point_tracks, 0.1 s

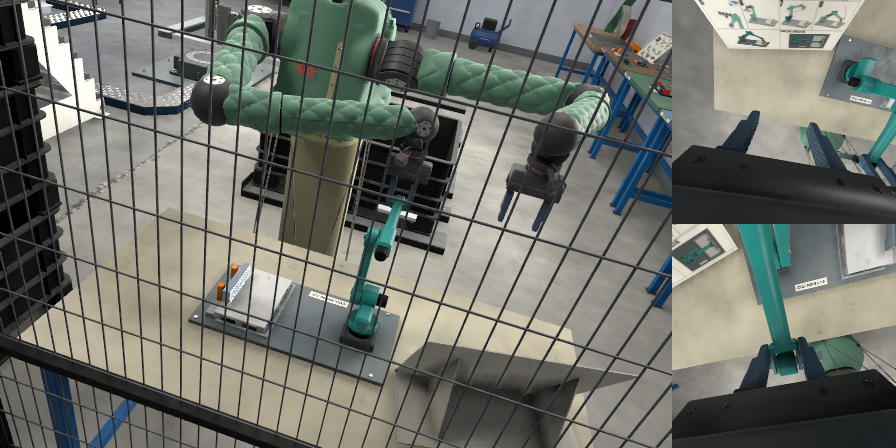R 162 -54 1304, -21 90 39, -95 -28 13, 38. L 408 -8 1120, -18 83 53, -95 -29 13, 66. Base. Camera 929, 17 -83 -54
0: (410.0, 158.2, 1.258)
1: (408.3, 205.1, 1.300)
2: (386.8, 199.0, 1.308)
10: (538.9, 171.9, 1.056)
11: (498.8, 213.8, 1.126)
12: (537.2, 224.8, 1.114)
base: (0.000, 0.000, 0.000)

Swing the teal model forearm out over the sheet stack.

0: (411.3, 152.7, 1.232)
1: (408.3, 198.3, 1.287)
2: (390.3, 193.2, 1.294)
